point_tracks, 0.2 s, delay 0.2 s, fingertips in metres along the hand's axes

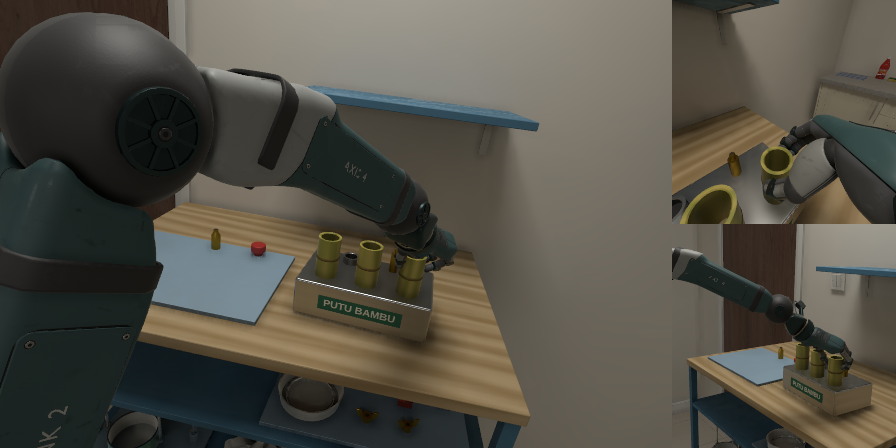R 144 70 712, -22 50 84, 97 3 24, 37, tips 15 20 124, 24 72 125, 6 71 125. Camera 458, 12 -92 -37
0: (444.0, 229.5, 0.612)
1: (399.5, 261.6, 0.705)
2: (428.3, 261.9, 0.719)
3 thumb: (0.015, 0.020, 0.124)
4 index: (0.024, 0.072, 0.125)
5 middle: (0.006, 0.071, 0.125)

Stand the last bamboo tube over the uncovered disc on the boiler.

0: (443.9, 229.5, 0.612)
1: (397.7, 261.7, 0.705)
2: (430.0, 261.9, 0.720)
3 thumb: (0.016, 0.016, 0.125)
4 index: (0.024, 0.076, 0.125)
5 middle: (0.007, 0.076, 0.125)
